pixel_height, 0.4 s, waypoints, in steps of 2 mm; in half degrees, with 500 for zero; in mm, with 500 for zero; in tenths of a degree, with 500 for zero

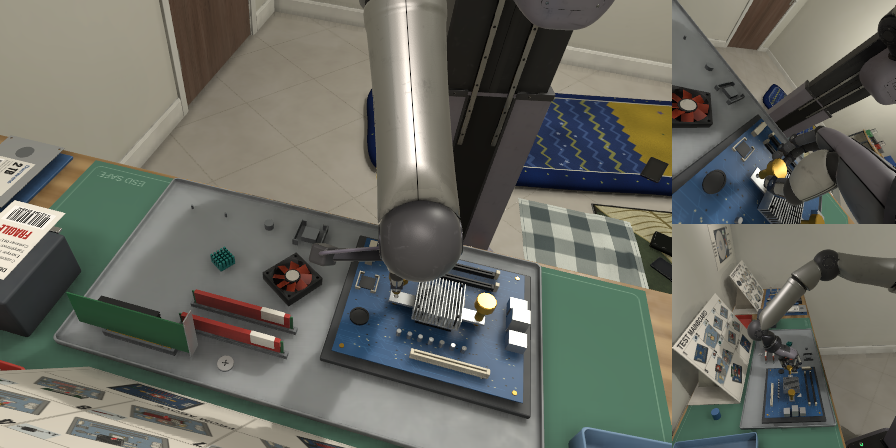R 105 478 373, 2 100 1, 27 -2 96, 18, tips 12 23 104, 20 54 105, 5 55 105, -8 36 47. Base. Camera 1361, 4 73 69, 100 -6 0

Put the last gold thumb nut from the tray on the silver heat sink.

R398274439498500503485t501510497i499495499m500495498r500500500 B500500500
